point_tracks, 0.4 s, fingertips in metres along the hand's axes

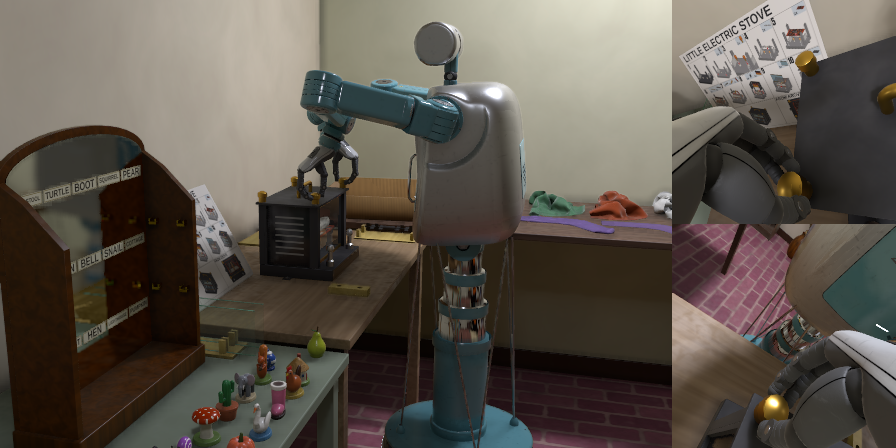R 22 -143 2431, -15 94 31, 87 27 -41, 21, tips 15 29 124, 24 65 126, 7 64 125. L -59 -84 2169, 15 95 29, 91 -25 33, 21, tips 15 -29 124, 23 -64 125, 6 -65 124. Base. Camera 644, 0 -98 -22
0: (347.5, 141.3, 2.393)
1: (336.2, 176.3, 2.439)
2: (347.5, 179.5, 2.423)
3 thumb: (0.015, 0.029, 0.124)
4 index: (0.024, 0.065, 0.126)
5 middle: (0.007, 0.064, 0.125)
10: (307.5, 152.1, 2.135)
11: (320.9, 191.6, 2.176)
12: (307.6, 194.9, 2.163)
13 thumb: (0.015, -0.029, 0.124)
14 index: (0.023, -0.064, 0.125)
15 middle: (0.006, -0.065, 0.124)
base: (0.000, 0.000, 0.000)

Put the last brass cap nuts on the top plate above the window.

0: (341.7, 141.9, 2.386)
1: (340.6, 176.8, 2.445)
2: (341.8, 179.6, 2.421)
3 thumb: (0.016, 0.042, 0.121)
4 index: (0.023, 0.057, 0.124)
5 middle: (0.006, 0.060, 0.123)
10: (307.6, 151.7, 2.153)
11: (318.0, 193.3, 2.161)
12: (310.4, 194.0, 2.175)
13 thumb: (0.016, -0.041, 0.121)
14 index: (0.023, -0.059, 0.123)
15 middle: (0.006, -0.061, 0.123)
